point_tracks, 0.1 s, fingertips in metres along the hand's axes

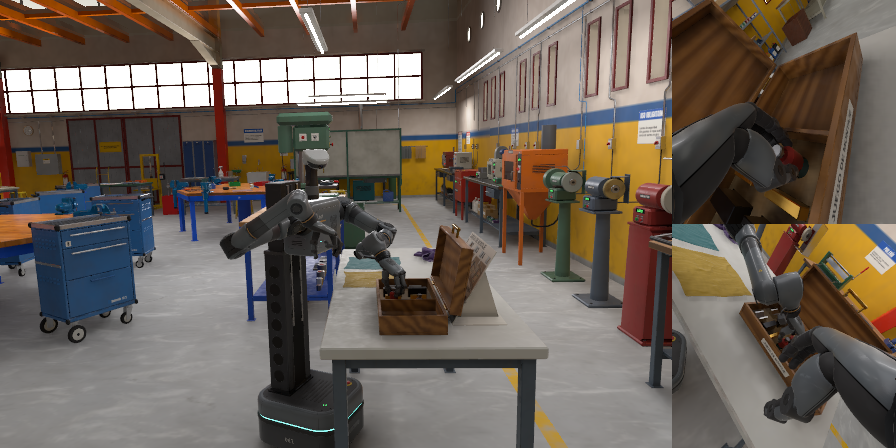R -39 112 1851, 4 99 15, 93 -9 37, 60, tips 17 9 124, 27 85 125, 6 85 125, -13 40 67. L 225 270 1940, 8 99 9, -66 -2 75, 23, tips 17 -25 123, 25 -65 125, 6 -65 124, -13 -42 57. Base. Camera 1429, -3 -99 -15
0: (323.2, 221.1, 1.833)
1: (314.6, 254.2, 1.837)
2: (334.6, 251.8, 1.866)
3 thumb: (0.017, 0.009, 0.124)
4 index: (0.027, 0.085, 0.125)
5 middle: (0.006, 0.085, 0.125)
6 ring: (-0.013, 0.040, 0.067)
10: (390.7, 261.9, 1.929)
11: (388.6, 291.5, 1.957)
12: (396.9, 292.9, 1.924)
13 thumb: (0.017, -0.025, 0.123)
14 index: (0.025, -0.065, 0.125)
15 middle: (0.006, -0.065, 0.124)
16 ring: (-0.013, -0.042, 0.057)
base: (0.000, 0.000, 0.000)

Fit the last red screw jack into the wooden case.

0: (323.2, 221.0, 1.834)
1: (314.6, 254.1, 1.837)
2: (334.5, 251.7, 1.866)
4 index: (0.027, 0.084, 0.125)
10: (390.7, 262.1, 1.931)
11: (390.0, 292.0, 1.952)
12: (395.4, 292.9, 1.931)
13 thumb: (0.020, -0.052, 0.115)
14 index: (0.024, -0.050, 0.120)
15 middle: (0.006, -0.054, 0.119)
